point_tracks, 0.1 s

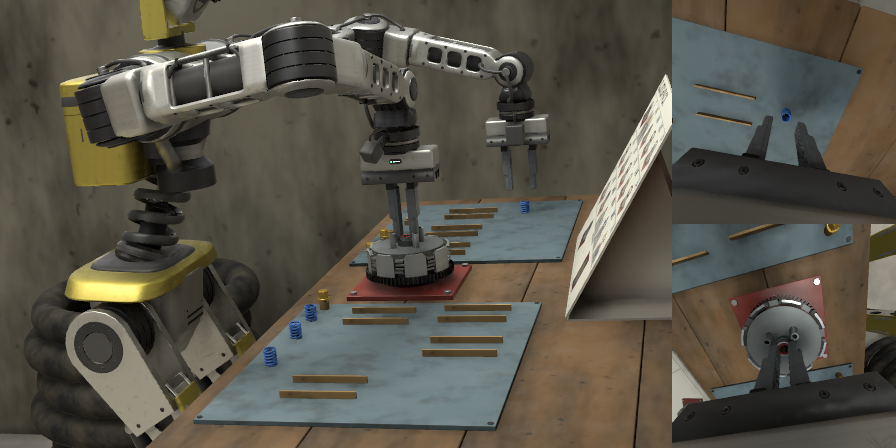R 106 6 1687, 11 97 22, -95 4 30, 13. L 341 -76 2061, 10 97 22, 95 -4 -30, 32. Base. Camera 471, -10 -97 -22
0: (397.4, 148.5, 1.660)
1: (415.7, 226.4, 1.682)
2: (394.5, 227.2, 1.692)
10: (516.0, 117.1, 2.035)
11: (534.6, 181.0, 2.053)
12: (506.4, 182.3, 2.068)
base: (0.000, 0.000, 0.000)

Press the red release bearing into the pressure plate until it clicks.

0: (398.8, 158.3, 1.664)
1: (416.6, 236.1, 1.686)
2: (395.5, 236.7, 1.695)
10: (516.6, 117.4, 2.035)
11: (535.1, 181.5, 2.053)
12: (506.8, 182.7, 2.069)
